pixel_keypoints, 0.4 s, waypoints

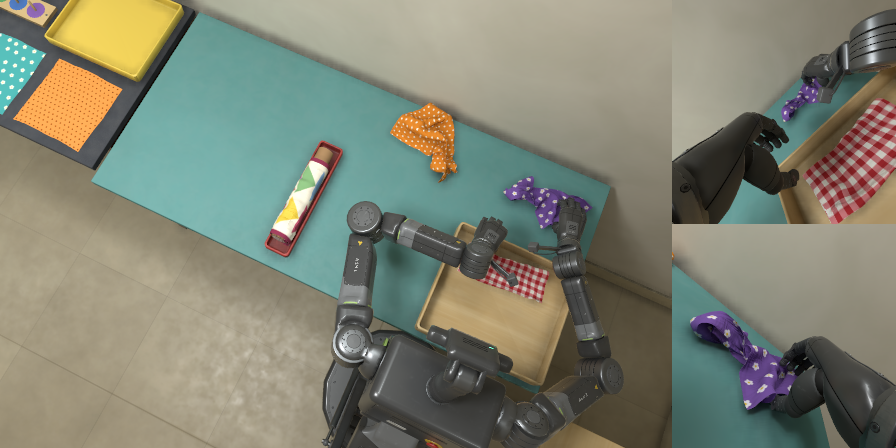R 682 -31 1673, 13 -23 97, 24 -94 -25, 46, tips 15 17 124, 21 78 125, 4 78 125, -12 77 122, -28 79 109. L 432 50 1539, 7 17 98, -60 80 -10, 43, tips 15 -17 124, 21 -76 125, 4 -76 125, -13 -77 122, -28 -78 110. Base. Camera 1626, 1 -28 -96

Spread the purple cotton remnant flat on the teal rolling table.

R729498500715502501723467499t500499500i501499500m500499500r500501500l500502500 L660515500644540500658510500t500500500i500500500l500500500 B500500500
